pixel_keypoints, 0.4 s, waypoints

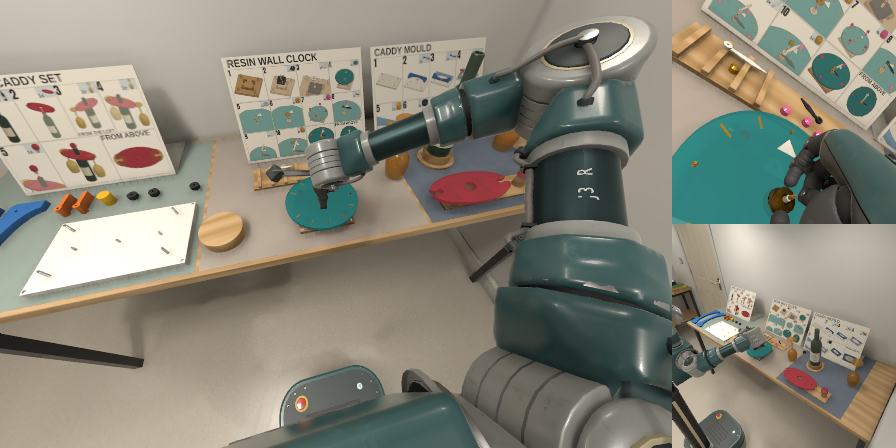R -36 -69 618, 2 61 79, -9 -79 61, 12, tips 17 28 106, 18 67 108, 6 44 73, -10 40 65, -22 39 58. Base. Head -14 53. Camera 492, 0 -60 -80

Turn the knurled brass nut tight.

R484408500486465507486457495t501510497i502489496m500500498r500500498l501500500 B500500500 E500500
